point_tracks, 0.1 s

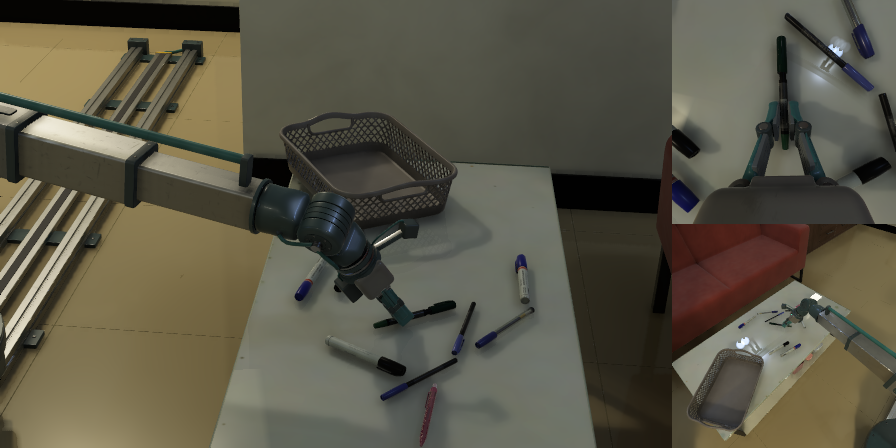R 100 139 1761, 50 61 61, 44 43 -79, 10. Base. Camera 971, 1 -88 -47
0: (361.6, 266.4, 1.687)
1: (394.1, 306.5, 1.773)
2: (403.4, 315.8, 1.749)
base: (0.000, 0.000, 0.000)

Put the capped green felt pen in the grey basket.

0: (367.0, 264.5, 1.691)
1: (400.7, 306.0, 1.772)
2: (407.1, 312.3, 1.756)
